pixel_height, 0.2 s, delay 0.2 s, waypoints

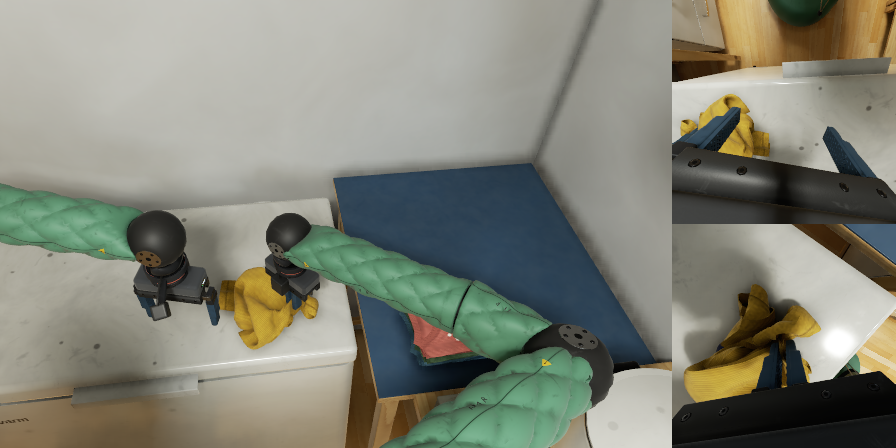R -68 910 632, 0 100 0, 76 0 -65, 8. L -262 801 525, 0 100 0, -99 0 13, 110. Camera 945, 2 73 69, 100 -3 0

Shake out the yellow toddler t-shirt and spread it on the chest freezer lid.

R296299052500499500498 L182313144
